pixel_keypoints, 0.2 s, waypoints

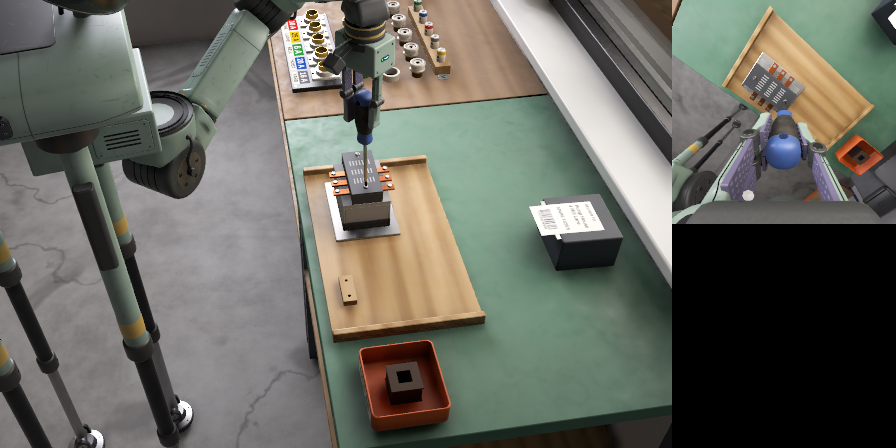R 48 -188 1270, 2 73 69, 72 46 -51, 31. Base. Camera 1012, -1 -72 -69

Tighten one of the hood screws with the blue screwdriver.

R529240502521325502534343502 B500500500
